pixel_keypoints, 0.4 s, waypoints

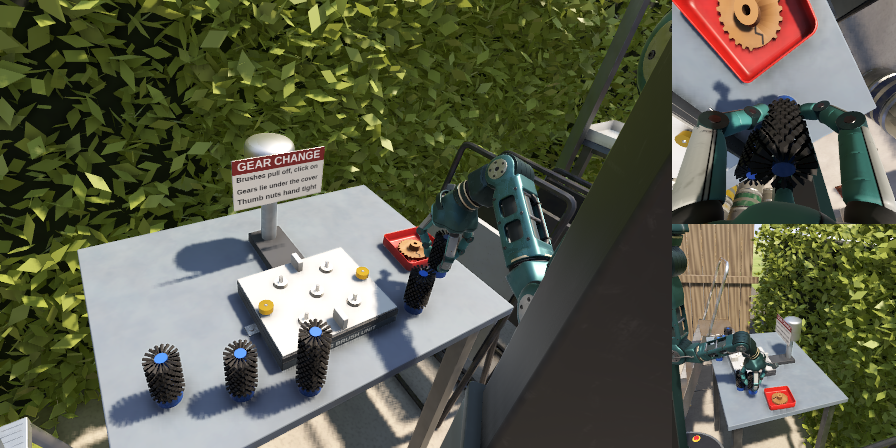R 230 73 884, -10 81 57, 78 42 -46, 42, tips 0 -29 152, 25 14 152, -26 15 152. Base. Camera 624, 10 -82 -57

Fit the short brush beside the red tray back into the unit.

R584455467561521464581534474t500533482i461478473m540477472 B500500500
